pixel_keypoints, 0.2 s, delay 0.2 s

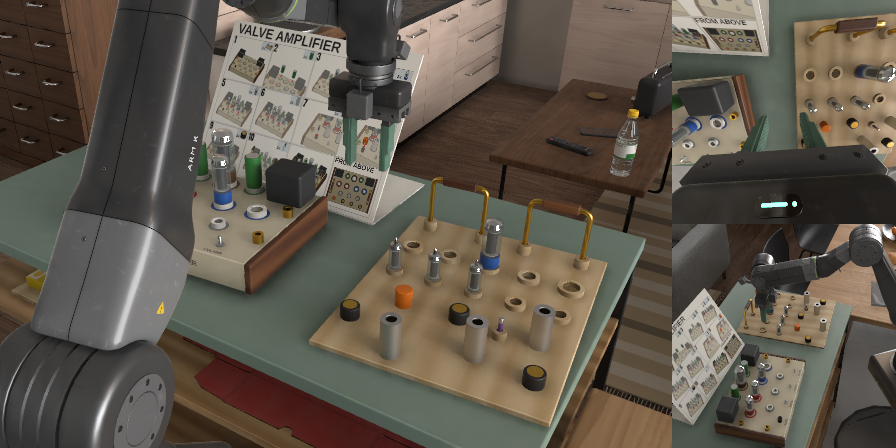R 47 -98 1061, -1 87 49, 89 23 -39, 44. Base. Camera 610, 1 -87 -49

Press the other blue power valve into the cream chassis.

R602311486576421487617434486 B500500500
